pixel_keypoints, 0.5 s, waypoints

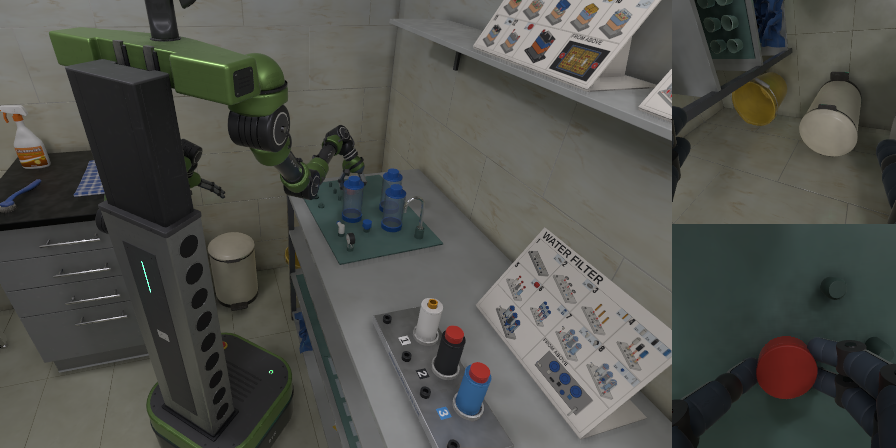R 66 -144 1728, -4 83 56, -96 -19 21, 30, tips 0 -23 145, 12 24 146, -12 24 146. L -517 -96 1624, 31 60 74, -94 32 13, 126, tips 0 75 145, 12 -74 147, -12 -74 147. Base. Camera 883, 4 -83 -56

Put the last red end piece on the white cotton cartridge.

R518359451521402453513400452t500514496i500488497m500489497 L346382451347427454382408453 B500500500
